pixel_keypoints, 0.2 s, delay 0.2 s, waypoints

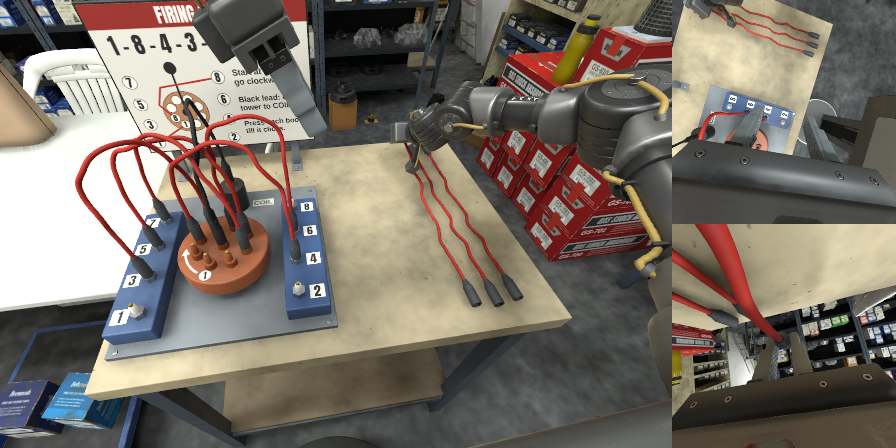R 181 -243 826, -9 -22 97, -99 8 -7, 18. L -31 -123 318, 39 55 74, 24 71 -66, 56. Base. Head -10 48. Camera 515, 0 -67 -74

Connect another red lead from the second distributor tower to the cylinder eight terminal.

R591304350577321373569322375 L398135495478352498464302498 B500500500
